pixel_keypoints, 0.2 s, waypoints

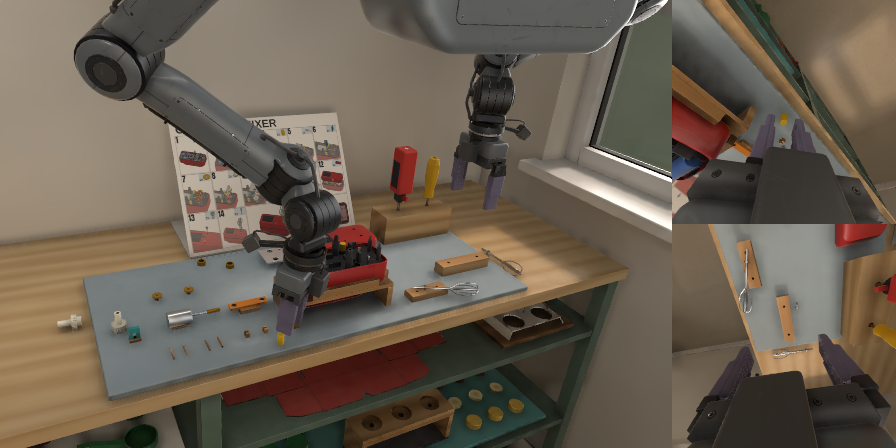R 287 -64 1181, -8 89 44, -46 -42 78, 94. L -79 165 962, -20 86 48, -36 39 -85, 26. Base. Camera 642, 7 -89 -44

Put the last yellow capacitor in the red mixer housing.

R646371500653469500618438500 L464564505 B500500500
